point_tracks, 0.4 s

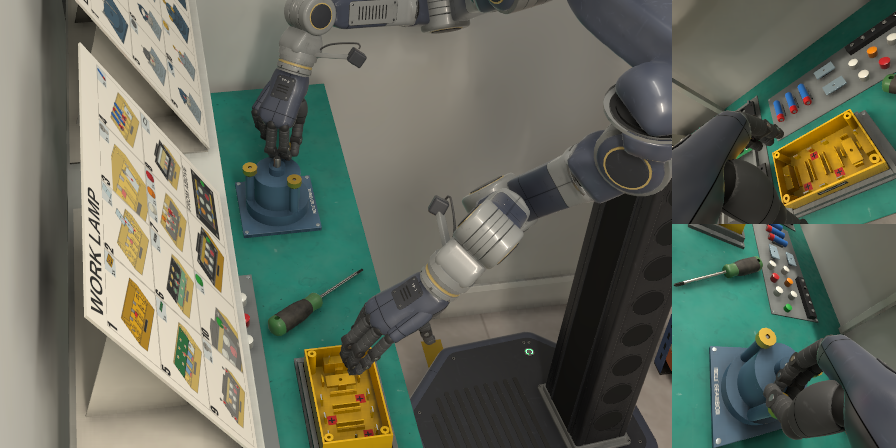R -84 -128 1925, -3 70 71, -43 63 -64, 0, tips 30 49 117, 22 57 123, 5 57 123, -10 41 59, -21 40 53. L 73 168 1551, -3 71 71, 96 -17 21, 96, tips 15 12 123, 21 -106 124, 4 -106 125, -13 -107 122, -28 -104 102. Base. Camera 2146, 3 -71 -70
0: (285.6, 93.8, 1.840)
1: (288.7, 145.2, 1.932)
2: (283.3, 152.0, 1.919)
3: (0.030, 0.049, 0.117)
4: (0.022, 0.057, 0.123)
5: (0.005, 0.057, 0.123)
6: (-0.010, 0.041, 0.059)
7: (-0.021, 0.040, 0.053)
10: (393.8, 286.7, 1.466)
11: (427.5, 336.6, 1.563)
12: (347.7, 352.6, 1.538)
13: (0.015, 0.012, 0.123)
14: (0.021, -0.106, 0.124)
15: (0.004, -0.106, 0.125)
16: (-0.013, -0.107, 0.122)
17: (-0.028, -0.104, 0.102)
base: (0.000, 0.000, 0.000)

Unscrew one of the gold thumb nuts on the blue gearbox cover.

0: (283.7, 90.1, 1.843)
1: (281.4, 139.7, 1.938)
2: (286.8, 151.2, 1.917)
3: (0.016, 0.033, 0.123)
4: (0.023, 0.062, 0.125)
5: (0.006, 0.060, 0.124)
6: (-0.010, 0.042, 0.056)
7: (-0.021, 0.041, 0.051)
10: (393.5, 285.7, 1.467)
11: (427.3, 335.8, 1.563)
12: (347.4, 351.7, 1.539)
base: (0.000, 0.000, -0.001)
